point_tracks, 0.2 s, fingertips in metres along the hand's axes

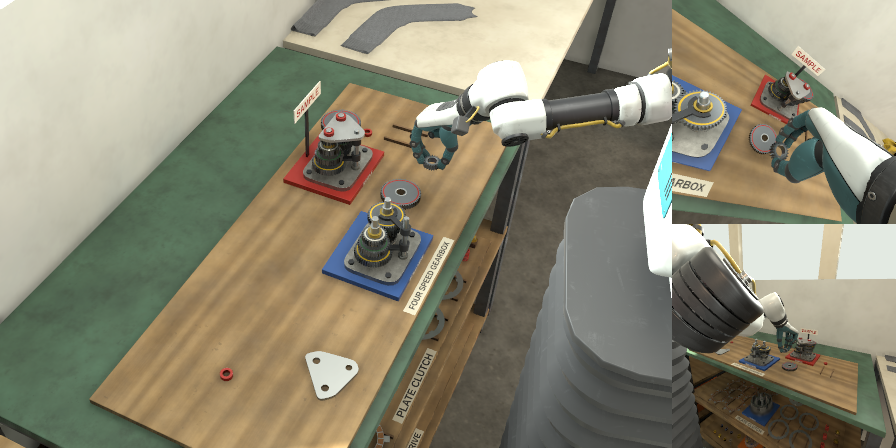R 179 -121 1459, 0 71 71, -82 -41 41, 22, tips 15 27 124, 24 64 126, 6 64 125, -10 43 56, -22 42 51. Camera 1074, 1 -71 -70
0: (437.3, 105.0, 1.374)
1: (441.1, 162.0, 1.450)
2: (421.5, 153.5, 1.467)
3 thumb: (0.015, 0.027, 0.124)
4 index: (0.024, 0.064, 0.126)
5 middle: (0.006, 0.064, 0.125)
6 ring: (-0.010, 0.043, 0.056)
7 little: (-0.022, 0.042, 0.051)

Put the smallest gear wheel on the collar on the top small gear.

0: (422.2, 113.5, 1.333)
1: (424.0, 169.3, 1.414)
2: (409.7, 165.7, 1.421)
3 thumb: (0.016, 0.041, 0.121)
4 index: (0.022, 0.057, 0.124)
5 middle: (0.006, 0.057, 0.123)
6 ring: (-0.011, 0.043, 0.056)
